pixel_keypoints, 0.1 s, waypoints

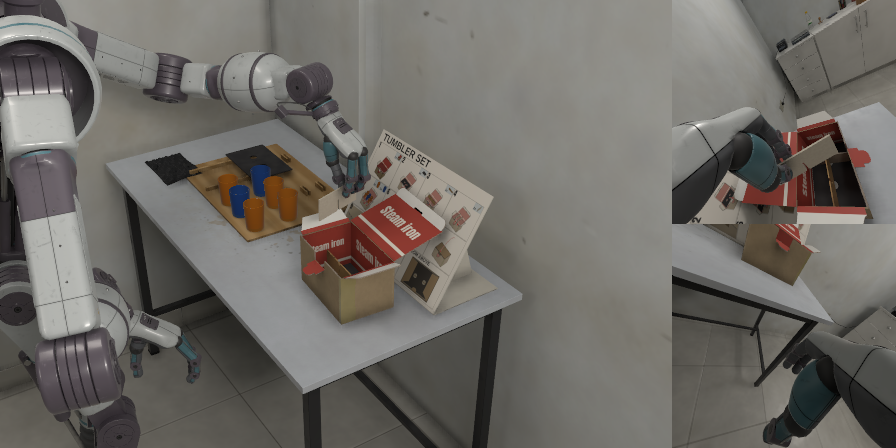R -373 320 1876, 1 85 52, 100 1 -3, 97, tips 22 -1 153, 30 117 154, 6 117 154. L 25 -85 1974, 5 88 48, -76 -28 59, 0, tips 21 -48 153, 34 -66 154, 9 -66 154. Base. Camera 1926, -1 -86 -52

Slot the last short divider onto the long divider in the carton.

R323652500302716500358717500i500500500m500499500 L509410503509479503515482502t501488496i499506498m499506497 B500500500
